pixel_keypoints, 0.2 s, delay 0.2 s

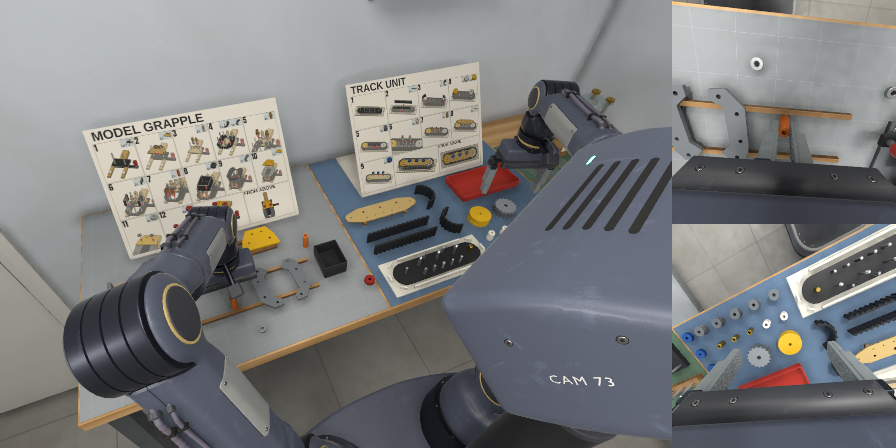R 405 -86 902, -4 68 73, -100 1 -7, 110. L -218 155 817, -4 68 73, -92 27 -29, 13. Base. Camera 749, 4 -68 -73

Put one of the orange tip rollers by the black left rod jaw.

R693380500 L384552487390607491399603486 B500500500
